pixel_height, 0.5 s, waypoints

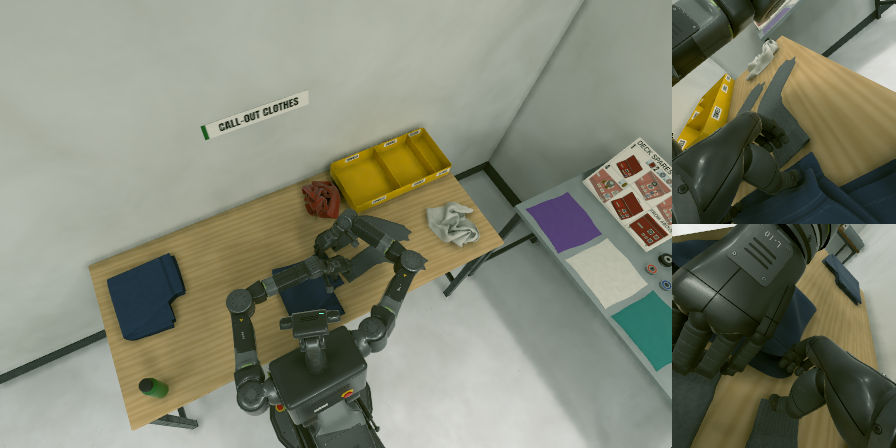R 33 1699 761, 7 100 4, -89 8 -46, 43, tips 15 18 124, 21 76 125, 4 76 125, -13 77 122, -28 79 109. L 89 1700 652, 9 99 5, -88 10 -46, 42, tips 15 -19 125, 21 -76 126, 4 -76 125, -13 -76 121, -28 -78 109. Base. Camera 1736, 3 88 47, 100 -4 0

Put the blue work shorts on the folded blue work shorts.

R329250036503500494507t500496500i500503500m500503500r500504500l500503500 L342273035501500497508t500504500i500497500m500497500r500496500l500497500
